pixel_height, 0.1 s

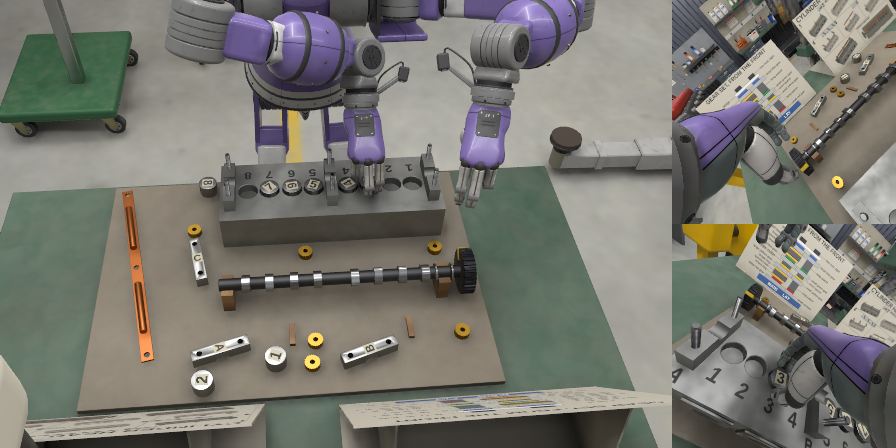R 72 899 883, 0 100 0, 9 0 -100, 34, tips 15 21 124, 24 70 125, 7 71 125, -10 42 56. L 219 785 758, 0 100 0, 17 0 99, 44, tips 15 -17 124, 24 -76 125, 6 -76 125, -10 -40 66. Base. Camera 1001, 1 76 65, 100 -1 0

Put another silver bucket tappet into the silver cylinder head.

R368178103500500500503t500498500i500501500m500503500r500499505 L465184216500500500501t500500500i500500500m500500500r500500500 B500500500
